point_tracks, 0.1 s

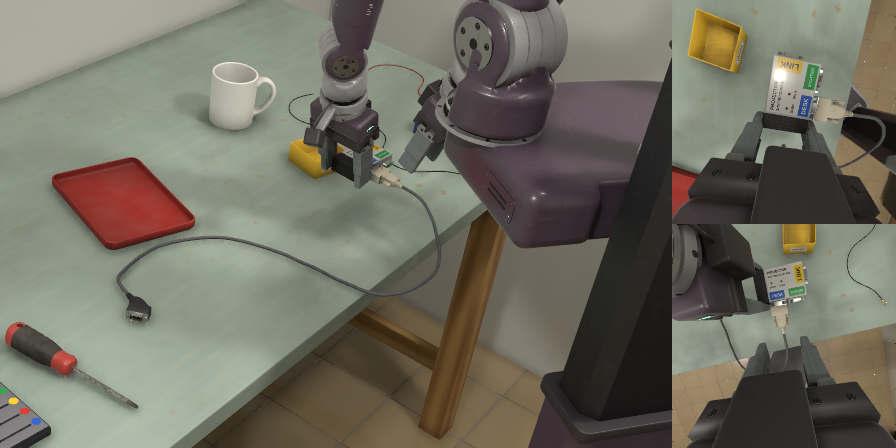R 125 -102 1663, -39 61 68, 63 -37 69, 45. L 15 -85 1722, 2 69 72, 77 45 -46, 55. Camera 986, 15 -82 -56
0: (457.3, 98.9, 1.581)
1: (406.6, 161.8, 1.641)
2: (431.9, 147.5, 1.686)
10: (343.0, 107.5, 1.636)
11: (363.7, 178.0, 1.705)
12: (325.8, 157.3, 1.739)

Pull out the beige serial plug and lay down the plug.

0: (457.5, 98.8, 1.581)
1: (406.7, 161.7, 1.641)
2: (432.0, 147.4, 1.686)
10: (343.1, 107.2, 1.635)
11: (361.3, 176.2, 1.707)
12: (328.5, 158.2, 1.737)
